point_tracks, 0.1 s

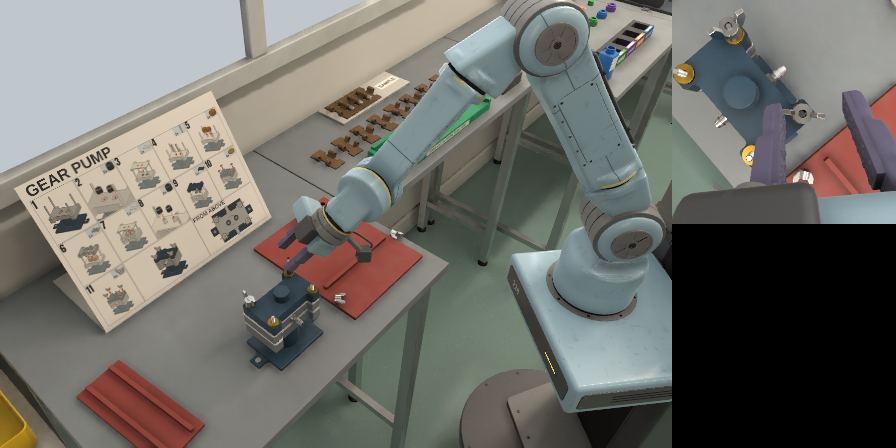R -75 65 993, -66 61 44, -30 -75 59, 38. Base. Camera 884, 0 -73 -68
0: (337.9, 217.6, 0.941)
1: (295.4, 275.1, 0.976)
2: (286.4, 248.0, 1.010)
base: (0.000, 0.000, 0.000)

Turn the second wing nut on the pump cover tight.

0: (332.9, 212.7, 0.940)
1: (297.7, 274.1, 0.978)
2: (284.3, 247.7, 1.009)
